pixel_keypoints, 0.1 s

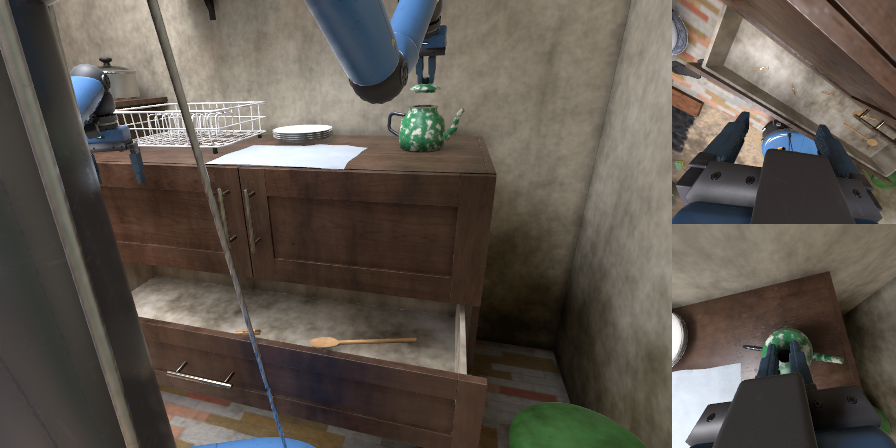R 236 -385 974, 20 56 80, 95 9 -31, 19. L -534 -110 914, 5 91 41, 99 -9 8, 94. Base. Camera 1010, -4 -93 -38

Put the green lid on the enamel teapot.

R588214503585280500592279506 L269358500 B500500500
